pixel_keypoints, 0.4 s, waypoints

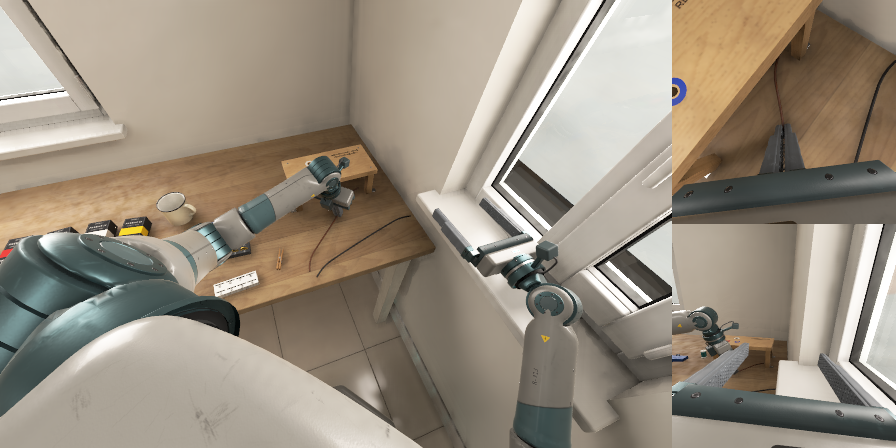R 303 -34 653, -34 -69 64, 94 -21 27, 128. L 8 -41 942, 15 34 93, 90 34 -27, 4. Camera 1491, 0 -62 -79

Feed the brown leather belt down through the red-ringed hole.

R660533500599486500649468500 L496452477503476481500475478
